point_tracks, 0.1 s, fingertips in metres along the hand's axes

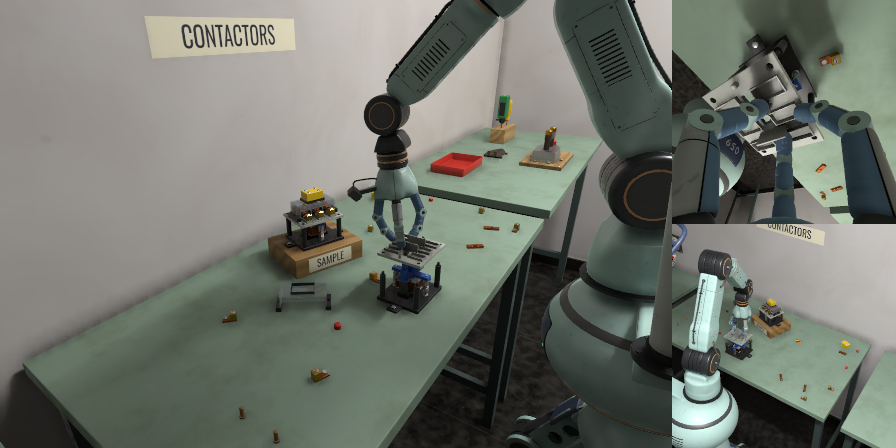R 134 27 874, 15 93 32, 14 -34 93, 31, tips 0 -26 147, 17 10 144, -22 13 147. Base. Camera 512, -3 -91 -41
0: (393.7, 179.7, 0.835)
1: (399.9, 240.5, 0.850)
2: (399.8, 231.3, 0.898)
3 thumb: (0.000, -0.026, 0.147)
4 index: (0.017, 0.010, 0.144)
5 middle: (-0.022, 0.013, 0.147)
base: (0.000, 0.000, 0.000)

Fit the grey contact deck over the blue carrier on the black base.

0: (393.4, 180.9, 0.837)
1: (399.5, 240.2, 0.858)
2: (399.5, 233.6, 0.892)
3 thumb: (0.000, -0.013, 0.141)
4 index: (0.016, 0.007, 0.143)
5 middle: (-0.010, -0.003, 0.139)
